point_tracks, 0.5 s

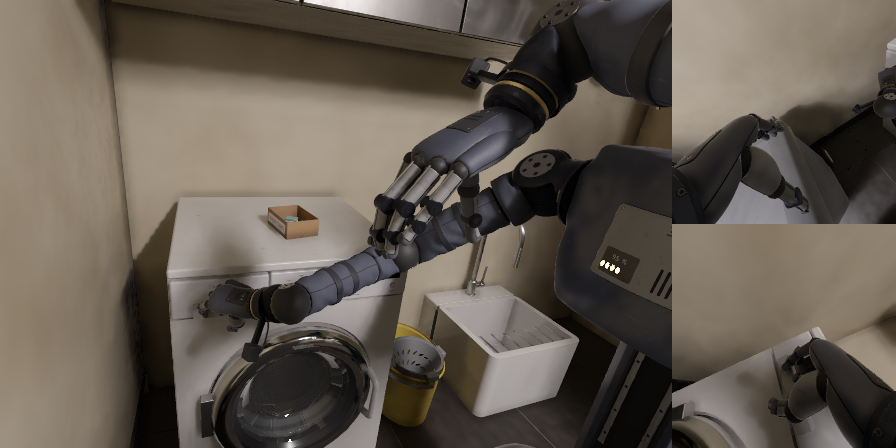R -255 209 769, -40 56 73, -85 -52 -8, 28, tips 15 17 124, 15 77 125, 7 43 74, -10 40 66, -21 39 59. L 98 12 375, -9 94 34, 94 -3 35, 96, tips 15 12 123, 21 -106 124, 4 -106 125, -13 -107 122, -28 -104 102. Camera 1230, 9 -94 -34
0: (227.3, 297.1, 0.682)
1: (226.8, 325.1, 0.771)
2: (207.3, 314.1, 0.767)
3: (0.015, 0.017, 0.124)
4: (0.015, 0.077, 0.125)
5: (0.007, 0.043, 0.074)
6: (-0.010, 0.040, 0.066)
7: (-0.021, 0.039, 0.059)
10: (451.0, 115.8, 0.334)
11: (471.9, 231.9, 0.395)
12: (378.5, 236.7, 0.354)
13: (0.015, 0.012, 0.123)
14: (0.021, -0.106, 0.124)
15: (0.004, -0.106, 0.125)
16: (-0.013, -0.107, 0.122)
17: (-0.028, -0.104, 0.102)

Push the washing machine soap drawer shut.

0: (227.1, 295.1, 0.689)
1: (226.7, 323.1, 0.778)
2: (207.0, 312.0, 0.774)
4: (0.015, 0.078, 0.125)
5: (0.007, 0.044, 0.074)
10: (450.9, 115.7, 0.334)
11: (471.8, 231.8, 0.395)
12: (378.4, 236.5, 0.355)
